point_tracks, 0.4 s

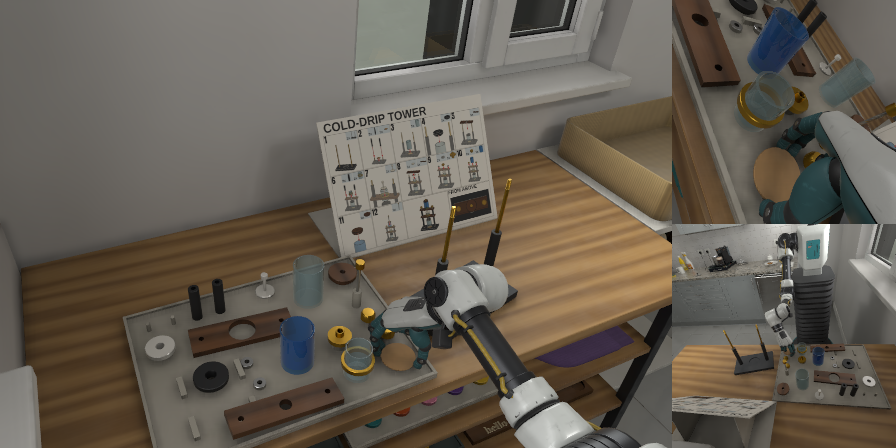R 112 232 1038, -4 80 60, -89 -30 35, 57, tips 15 11 124, 24 83 125, 7 83 125, -10 40 60, -21 40 54. Base. Camera 825, 4 -80 -60
0: (404.9, 305.2, 0.966)
1: (418.0, 361.7, 1.024)
2: (377.8, 345.2, 1.051)
3: (0.015, 0.011, 0.124)
4: (0.024, 0.083, 0.125)
5: (0.007, 0.083, 0.125)
6: (-0.010, 0.040, 0.060)
7: (-0.021, 0.040, 0.054)
base: (0.000, 0.000, 0.000)

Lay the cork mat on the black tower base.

0: (405.3, 302.6, 0.962)
1: (414.6, 357.9, 1.023)
2: (381.8, 344.5, 1.045)
3: (0.016, 0.018, 0.124)
4: (0.024, 0.079, 0.125)
5: (0.007, 0.079, 0.125)
6: (-0.010, 0.042, 0.058)
7: (-0.021, 0.041, 0.053)
base: (0.000, 0.000, -0.001)
